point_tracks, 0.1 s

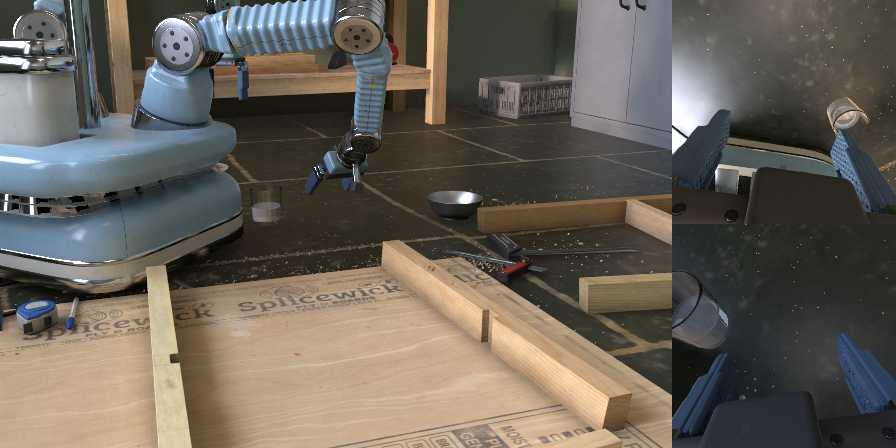R -18 -93 1869, -38 49 78, 86 -12 50, 94. L -284 -337 1979, 1 96 27, 89 12 -44, 94. Camera 523, -1 -96 -28
0: (346.9, 157.6, 1.775)
1: (307.2, 187.3, 1.841)
2: (347.4, 183.0, 1.897)
10: (223.2, 45.6, 1.946)
11: (243.8, 94.1, 1.953)
12: (207.5, 92.1, 2.004)

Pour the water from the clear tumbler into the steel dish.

0: (330.1, 159.1, 1.770)
1: (287.4, 189.3, 1.821)
2: (324.1, 183.0, 1.892)
10: (223.2, 45.6, 1.946)
11: (243.8, 94.0, 1.953)
12: (207.5, 92.1, 2.004)
